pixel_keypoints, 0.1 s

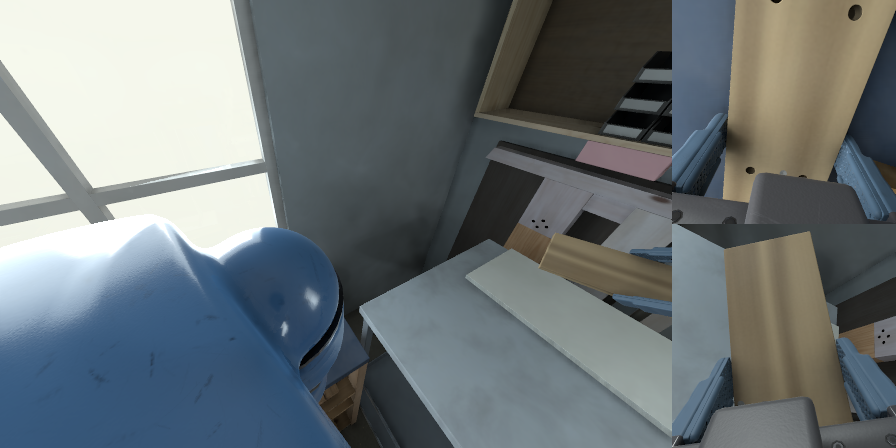R 574 103 430, -13 9 99, 52 -84 14, 90. L -208 387 895, 0 80 60, 96 16 -22, 94. Base. Head 61 37. Camera 1711, 0 -80 -60

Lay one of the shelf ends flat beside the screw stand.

R890597498787612500805544497 L443616499 B500500500
